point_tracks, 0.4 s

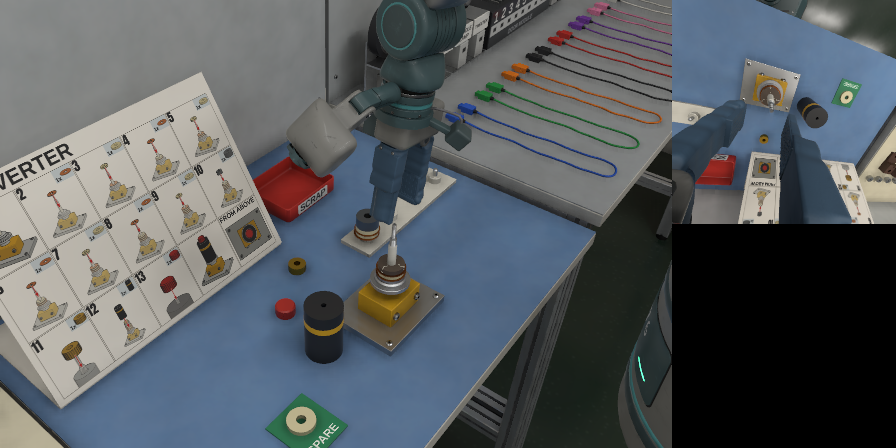R 64 -18 889, -12 82 55, -64 36 -68, 47. Base. Camera 748, 1 -77 -64
0: (399.9, 126.0, 0.823)
1: (398.6, 200.3, 0.912)
2: (368.2, 218.4, 0.866)
base: (0.000, 0.000, 0.000)

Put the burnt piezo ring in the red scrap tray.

0: (397.0, 168.8, 0.855)
1: (396.7, 238.1, 0.942)
2: (368.3, 257.4, 0.895)
